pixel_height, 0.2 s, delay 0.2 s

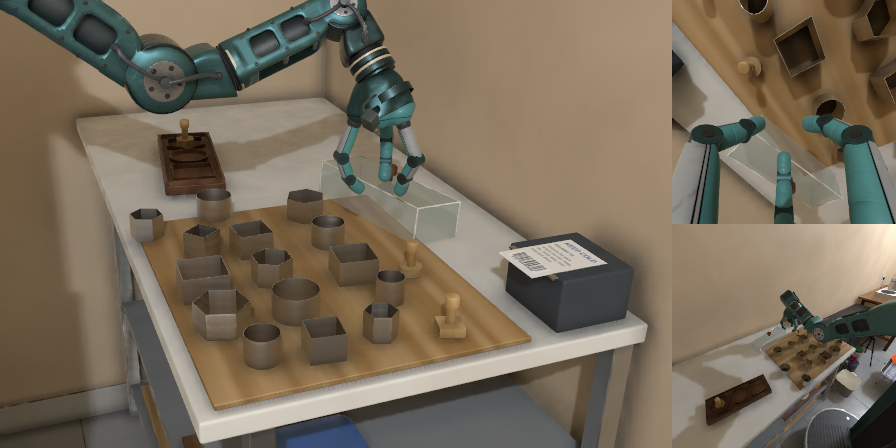R 74 425 1119, 5 100 2, -75 2 66, 51, tips 0 -34 152, 29 17 152, -29 17 152. Camera 541, 1 40 91, 100 -2 0

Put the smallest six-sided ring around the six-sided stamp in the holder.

R392206116499535500501t500500500i500500500m500500500
